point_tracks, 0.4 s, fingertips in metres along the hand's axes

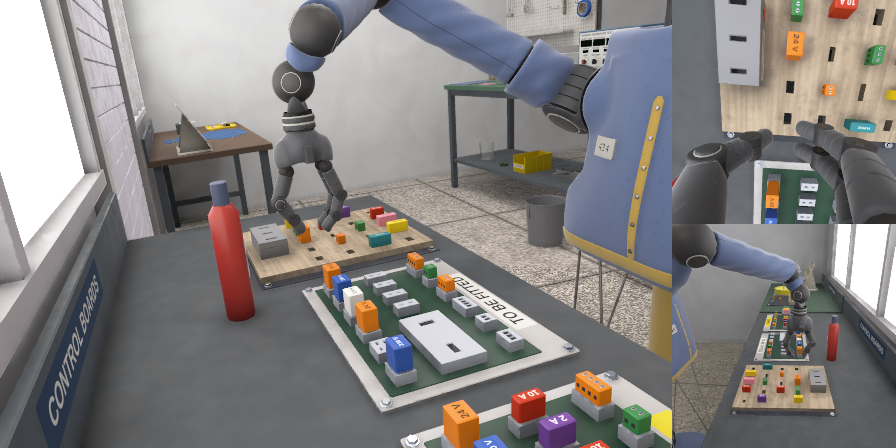R -46 -5 1010, 11 95 29, 94 -20 27, 28, tips 0 -26 176, 15 24 178, -15 25 178. Base. Camera 1330, -11 -95 -30
0: (303.1, 159.7, 0.974)
1: (299.4, 222.9, 1.003)
2: (322.9, 218.1, 1.016)
3 thumb: (0.000, -0.026, 0.176)
4 index: (0.015, 0.024, 0.178)
5 middle: (-0.015, 0.025, 0.178)
base: (0.000, 0.000, 0.000)

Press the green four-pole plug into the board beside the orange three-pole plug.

0: (292.1, 152.3, 1.069)
1: (289.1, 210.3, 1.098)
2: (310.9, 205.9, 1.111)
3 thumb: (0.000, -0.026, 0.177)
4 index: (0.015, 0.025, 0.178)
5 middle: (-0.015, 0.025, 0.177)
